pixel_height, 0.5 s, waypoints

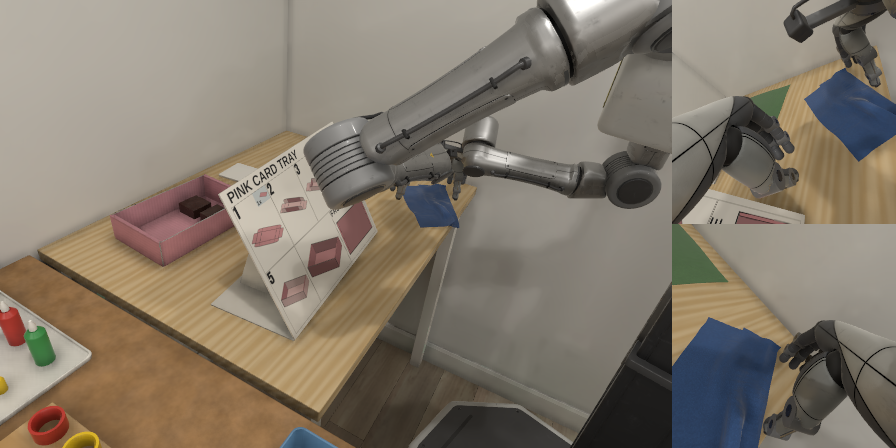R 379 571 1125, 0 100 2, 19 -2 98, 74, tips 11 6 134, 25 96 135, 6 96 135, -12 97 132. L 194 517 983, 0 100 9, 7 9 -99, 20, tips 16 -33 134, 25 -69 135, 6 -69 135, -12 -70 132. Base. Camera 630, 4 54 84, 100 -7 0

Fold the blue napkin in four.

R451192038500500500501t500500500i500500500m500500500r500499500 L397189113500500500499t500500500i500500500m500500500r500500500 B500500500
